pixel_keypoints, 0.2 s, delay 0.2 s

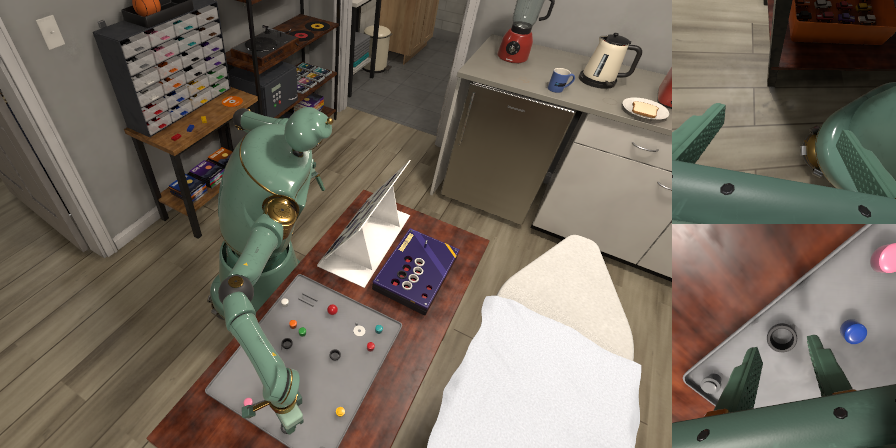R -131 509 1116, -3 71 71, -57 -59 57, 45. L -108 -145 2078, 43 87 23, -71 49 -51, 110. Base. Camera 1930, 3 -71 -71

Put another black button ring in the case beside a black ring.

R447763500455808500443776500 L466421500 B500500500
